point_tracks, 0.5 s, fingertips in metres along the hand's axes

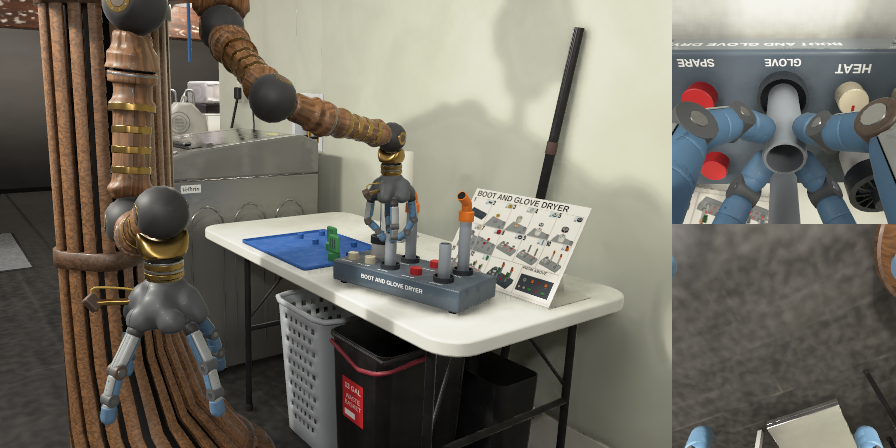R -268 259 974, -2 98 21, 58 -16 80, 195, tips 0 -110 179, 109 0 179, 0 109 179, -109 0 179. L 158 35 1733, 3 96 27, -100 4 -4, 25, tips 0 23 176, 22 0 176, 0 -22 176, -23 0 176. Base. Camera 547, 2 -98 -20
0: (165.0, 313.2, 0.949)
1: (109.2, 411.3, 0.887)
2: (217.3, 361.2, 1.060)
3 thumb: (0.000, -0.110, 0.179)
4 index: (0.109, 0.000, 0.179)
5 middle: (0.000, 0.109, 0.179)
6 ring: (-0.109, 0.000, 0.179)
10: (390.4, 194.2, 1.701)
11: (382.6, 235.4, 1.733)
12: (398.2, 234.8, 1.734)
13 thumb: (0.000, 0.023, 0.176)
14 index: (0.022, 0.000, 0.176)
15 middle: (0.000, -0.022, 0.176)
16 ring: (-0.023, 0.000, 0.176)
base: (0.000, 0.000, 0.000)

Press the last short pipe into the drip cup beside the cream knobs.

0: (165.2, 313.0, 0.949)
1: (109.4, 411.1, 0.887)
2: (217.4, 361.1, 1.060)
10: (390.2, 194.6, 1.701)
11: (381.7, 235.8, 1.733)
12: (398.8, 235.1, 1.735)
13 thumb: (0.000, 0.024, 0.176)
14 index: (0.024, 0.000, 0.176)
15 middle: (0.000, -0.023, 0.176)
16 ring: (-0.024, 0.000, 0.176)
